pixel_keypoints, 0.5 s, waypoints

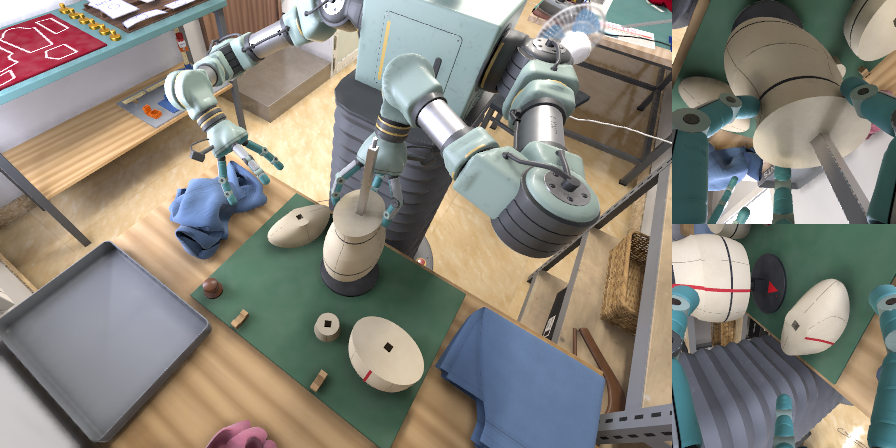R -181 -100 776, 56 78 28, -37 -6 93, 142, tips 0 -81 146, 71 41 146, -71 41 147. L 63 -43 681, -22 76 61, 57 61 -55, 85, tips 0 59 146, 25 -17 146, -53 -32 147. Base. Camera 767, 6 -58 -82

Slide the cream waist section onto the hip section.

R389369500428432500417437500t500500500i500500500m500500500 L550380488556494470510431507t500520500i534482501m483492500 B500500500
